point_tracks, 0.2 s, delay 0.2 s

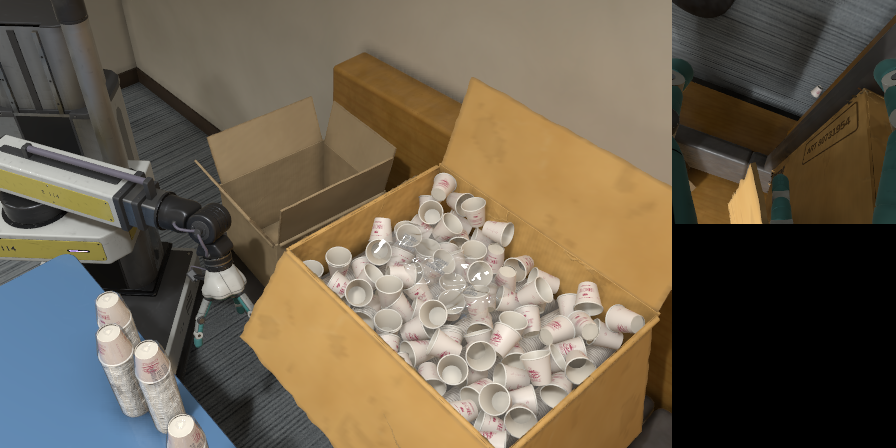R -222 225 1391, 15 92 37, 87 -30 40, 142, tips 0 -82 147, 71 41 147, -72 38 146. Camera 1289, 1 -72 -70
0: (221.6, 277.5, 1.347)
1: (198.0, 340.1, 1.359)
2: (267.3, 313.1, 1.423)
3: (0.000, -0.082, 0.147)
4: (0.071, 0.041, 0.147)
5: (-0.072, 0.038, 0.146)

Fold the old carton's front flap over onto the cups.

0: (220.0, 268.5, 1.327)
1: (196.1, 332.1, 1.339)
2: (266.4, 305.0, 1.403)
5: (-0.071, 0.042, 0.147)
